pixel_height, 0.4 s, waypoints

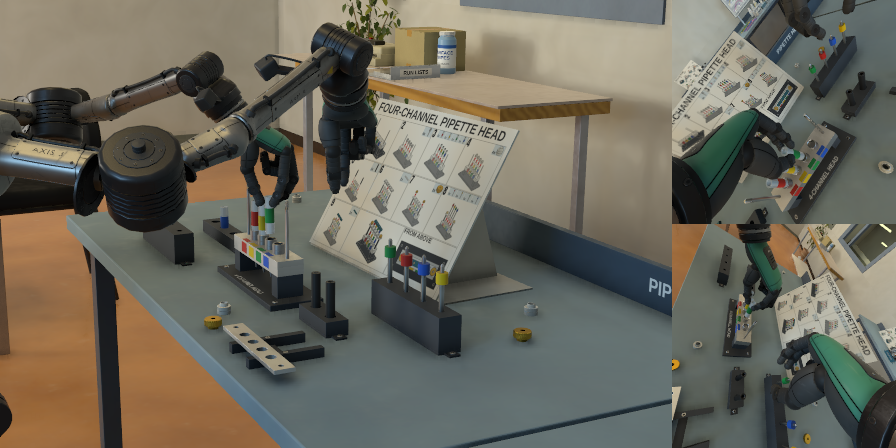R 1 328 1562, 0 100 1, 8 -1 100, 33, tips 15 23 124, 24 71 125, 6 71 125, -10 40 66, -22 39 60. L -106 394 1735, 1 100 0, -100 1 -1, 8, tips 16 -34 124, 24 -54 126, 6 -58 125, -10 -40 63, -21 -40 56. Base. Camera 548, 0 24 97, 100 0 0

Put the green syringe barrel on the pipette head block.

R336179220500500500501t499500500i500499500m500500500r499500500l501499499 L269203143503500502492t500497499i500501500m500501499r500500500l500500500 B500500500
